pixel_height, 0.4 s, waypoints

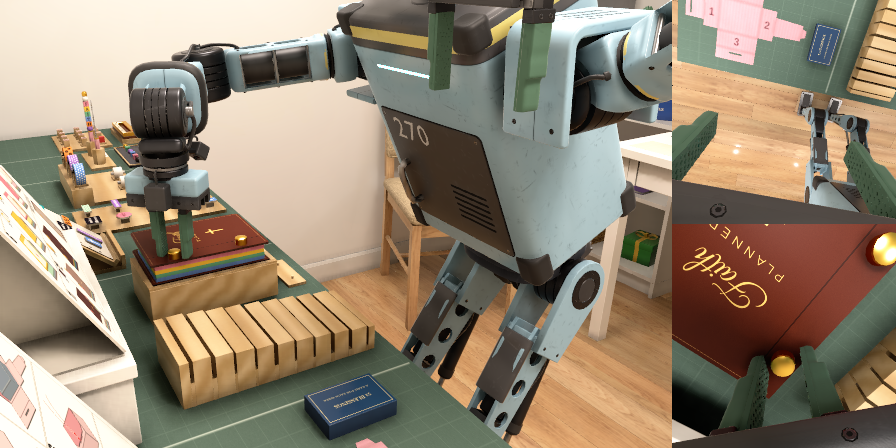R -248 396 880, 0 100 0, 99 0 -17, 29. L 134 104 598, 0 100 0, -49 0 87, 110. Base. Camera 506, 0 38 93, 100 0 0

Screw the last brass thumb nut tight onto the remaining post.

R173247109500501500471 L479084403499500500500 B500500500
